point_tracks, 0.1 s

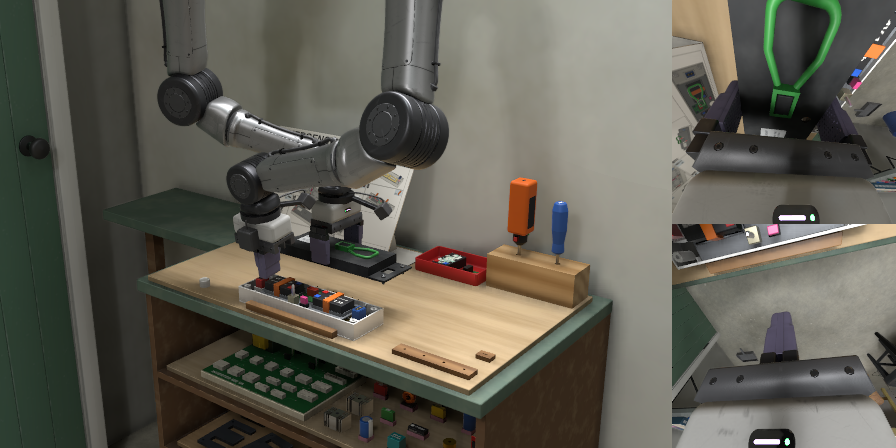R -119 78 1590, 11 90 43, 77 20 -60, 0. L 2 50 1752, 1 94 33, -62 26 -74, 90. Base. Camera 737, -1 -95 -33
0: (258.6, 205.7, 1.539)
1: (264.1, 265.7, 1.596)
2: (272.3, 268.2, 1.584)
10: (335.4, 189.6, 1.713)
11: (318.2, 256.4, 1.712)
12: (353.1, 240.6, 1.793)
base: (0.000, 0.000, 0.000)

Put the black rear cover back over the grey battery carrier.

0: (258.3, 205.7, 1.539)
1: (263.9, 265.7, 1.596)
2: (272.1, 268.3, 1.584)
10: (316.4, 193.2, 1.676)
11: (300.6, 260.8, 1.678)
12: (333.6, 245.7, 1.752)
